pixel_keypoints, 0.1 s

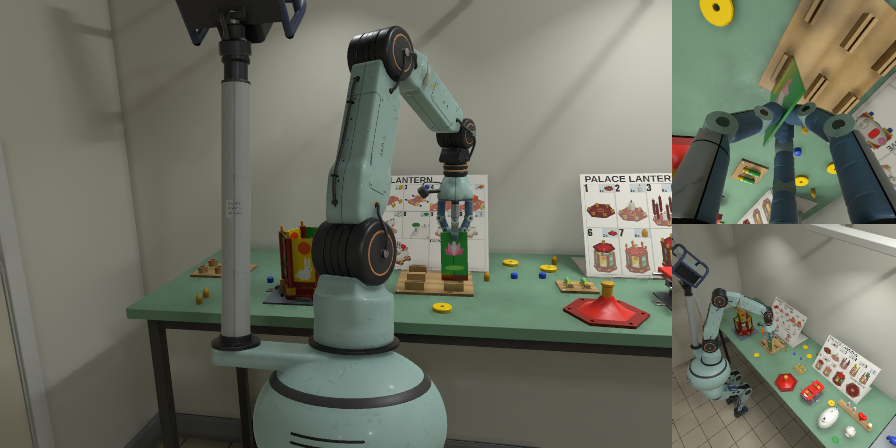R 300 26 1308, 3 98 21, 21 -21 95, 0, tips 0 -10 146, 5 4 146, -6 4 146. Base. Camera 1274, -4 -98 -21

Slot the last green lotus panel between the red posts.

R612420493612493491612489496t500514493i484490489m516490489
